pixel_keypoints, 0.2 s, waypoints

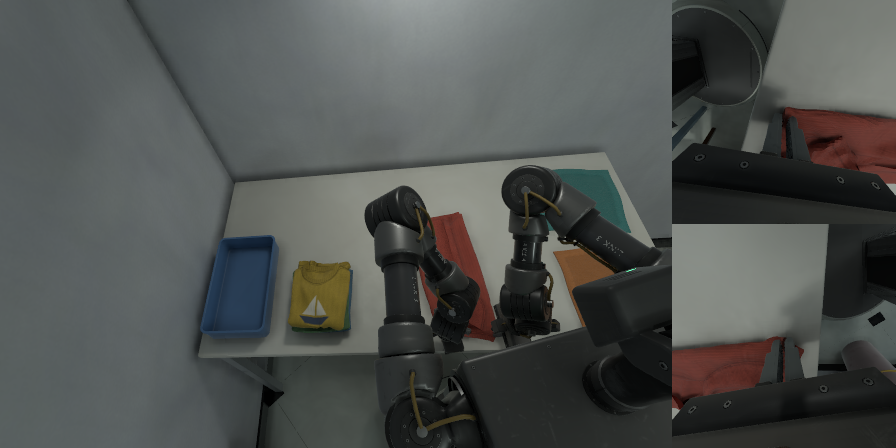R 443 296 1011, 0 44 90, 12 89 -44, 5. L 311 309 1024, 25 39 89, -15 -89 44, 8. Base. Camera 1074, -14 -55 -83

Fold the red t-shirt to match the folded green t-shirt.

R678645502656649503660668500 L611654502607654503611674500 B500500500
